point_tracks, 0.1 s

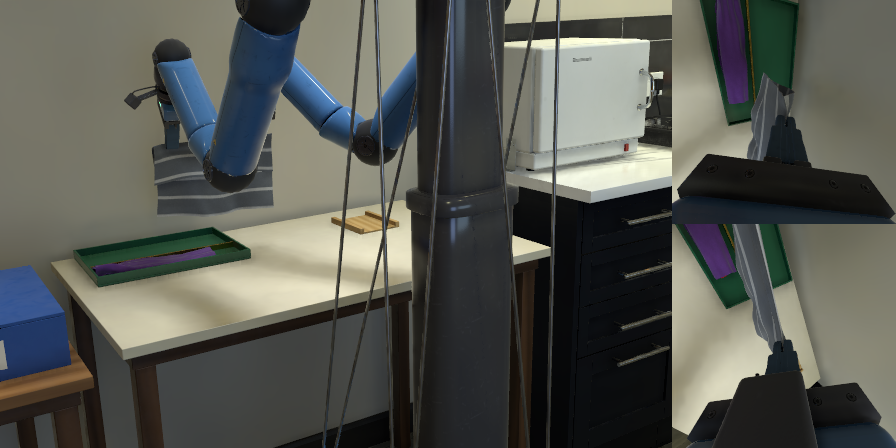R -186 -211 1879, -15 73 67, -32 -68 66, 2. L -371 -185 1816, -14 72 68, -32 -68 66, 2. Base. Camera 568, -4 -96 -26
0: (260.0, 89.9, 1.799)
1: (256.7, 135.8, 1.872)
2: (254.4, 130.1, 1.887)
10: (170.9, 97.2, 1.735)
11: (170.0, 138.2, 1.823)
12: (171.8, 144.1, 1.809)
base: (0.000, 0.000, 0.000)

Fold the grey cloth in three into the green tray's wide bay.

0: (260.3, 89.9, 1.798)
1: (257.3, 135.4, 1.872)
2: (255.1, 130.3, 1.885)
10: (171.3, 97.1, 1.734)
11: (170.2, 138.3, 1.821)
12: (171.8, 143.8, 1.808)
base: (0.019, 0.020, 0.093)
